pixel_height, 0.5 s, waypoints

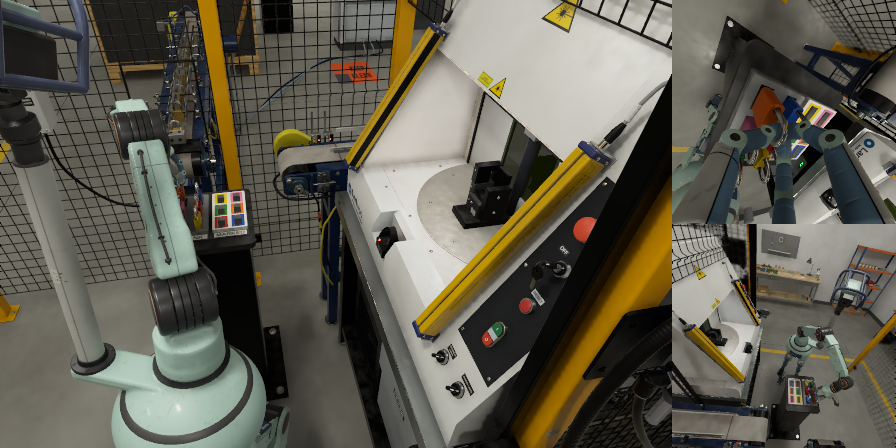R -482 822 1184, 41 91 9, 89 -42 19, 1, tips 0 -9 145, 8 4 145, -7 4 145. Base. Camera 929, 1 64 77, 100 -2 0

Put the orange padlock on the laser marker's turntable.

R178159189500501500499t500502499i498499499m501499499 B500500500
